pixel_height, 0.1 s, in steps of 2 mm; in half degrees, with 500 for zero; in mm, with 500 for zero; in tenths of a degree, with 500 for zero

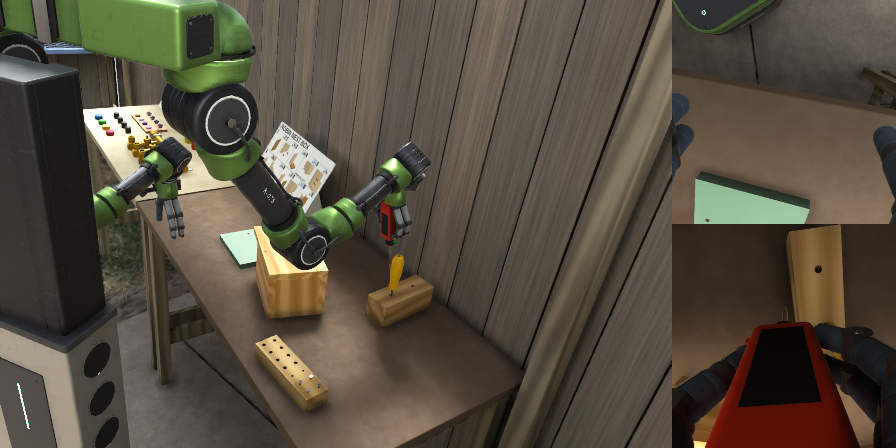R 225 697 1264, 16 99 3, 59 -7 -80, 35, tips 0 -26 144, 12 26 146, -12 26 146. L -403 806 1370, 5 99 -12, -59 13 80, 125, tips 0 72 146, 12 -70 147, -12 -70 147. Base. Camera 1781, 5 48 88, 99 -11 0

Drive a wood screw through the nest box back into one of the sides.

R368231545503512494485t500540478i500466486m500466486 L167223487500500500499t500500500i500500500m500500501 B500500500
